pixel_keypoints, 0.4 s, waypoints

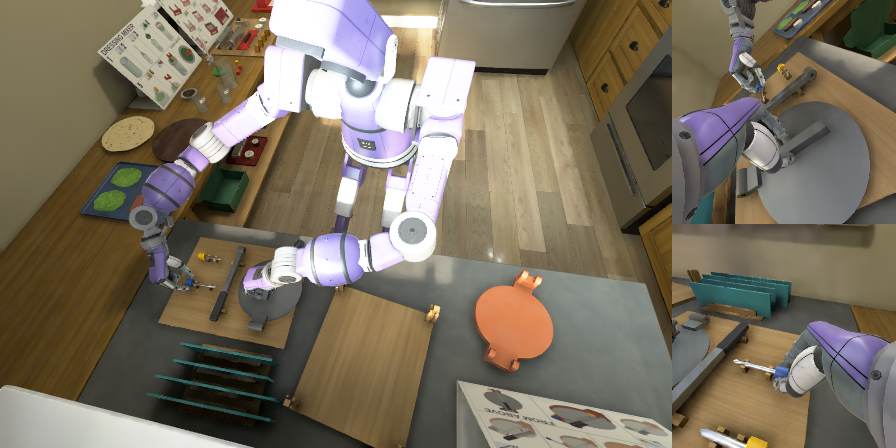R -439 173 957, 54 54 64, -20 83 -53, 7, tips 15 31 124, 16 63 125, 6 44 67, -10 41 59. L -199 187 926, 5 61 79, 98 13 -17, 11, tips 15 -33 124, 21 -58 125, 4 -59 125, -13 -59 122. Base. Camera 1654, -7 -55 -83

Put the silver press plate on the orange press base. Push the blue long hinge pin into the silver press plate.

R311550470350576470347584475t501514496i502487496m500500496r500500498 L418558467432591472425589470t503477491i499514494m500506497r501504499 B500500500
